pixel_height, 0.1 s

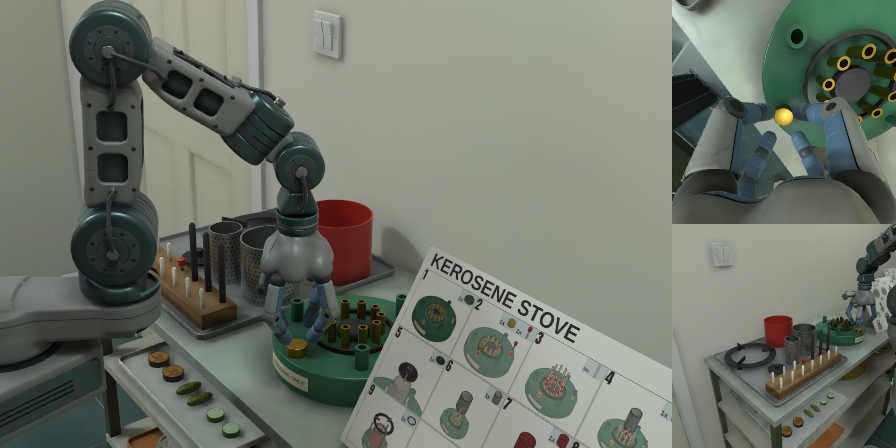R -48 648 1108, 0 100 0, 82 0 -58, 39, tips 0 -29 158, 29 0 158, 0 29 158, -29 0 158. Camera 752, 1 40 92, 100 -2 0

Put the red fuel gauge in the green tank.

R294303138500497500490t500504500i495500500m500495500r505500500
